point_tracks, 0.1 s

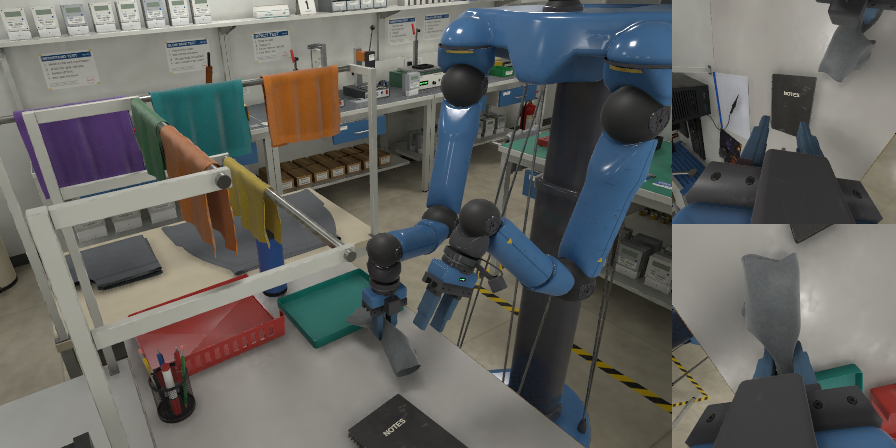R 116 256 1168, 5 89 45, -90 23 -37, 25. L 183 192 950, -38 91 18, 77 21 60, 40. Base. Camera 834, -5 -89 -45
0: (383.4, 287.8, 1.114)
1: (391.5, 326.6, 1.176)
2: (375.3, 332.4, 1.160)
10: (455.0, 266.7, 0.928)
11: (438.7, 322.7, 0.968)
12: (418.5, 320.1, 0.931)
base: (0.000, 0.000, 0.000)

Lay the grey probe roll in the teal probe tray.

0: (382.4, 284.6, 1.113)
1: (389.5, 324.2, 1.173)
2: (376.6, 328.7, 1.160)
10: (455.1, 266.7, 0.928)
11: (438.8, 322.7, 0.968)
12: (418.6, 320.1, 0.931)
